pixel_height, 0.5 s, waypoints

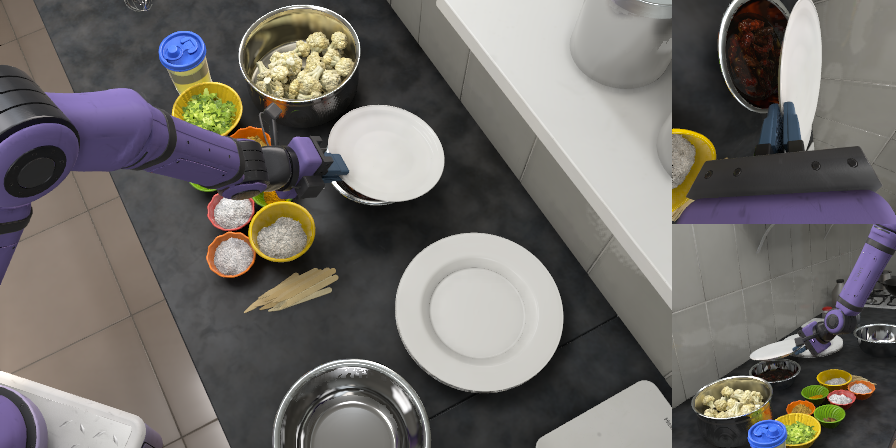R -44 1039 610, 72 60 35, 54 -80 25, 4. Camera 1177, -4 90 44, 100 4 0

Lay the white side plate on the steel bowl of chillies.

R330157130500495499496
